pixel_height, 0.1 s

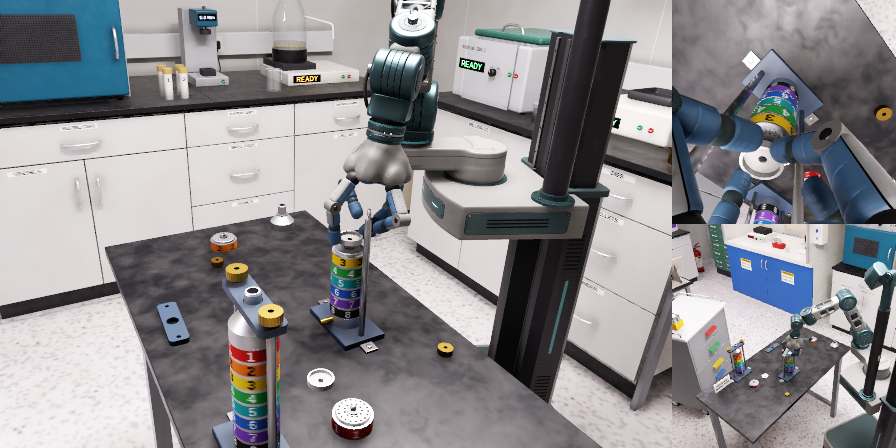R 64 395 835, -13 99 -7, 50 1 -87, 47, tips 0 -33 128, -3 0 149, 0 33 127, -58 0 159. Base. Camera 573, 2 42 91, 100 -4 0

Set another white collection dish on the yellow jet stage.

R364234173501500499500i496500497m500500500r506500500
